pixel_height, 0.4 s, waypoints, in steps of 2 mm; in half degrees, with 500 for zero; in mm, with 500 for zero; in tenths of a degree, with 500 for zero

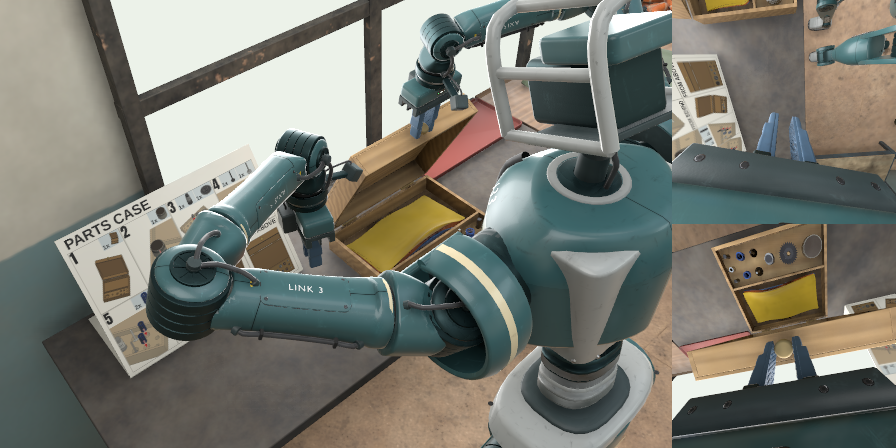R 128 782 1071, -11 98 14, -77 0 -64, 24. L -77 803 766, 0 100 0, 36 0 -93, 17. Base. Camera 1907, -3 69 72, 100 5 0

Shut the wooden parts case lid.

R435145551498500499494 L311253552
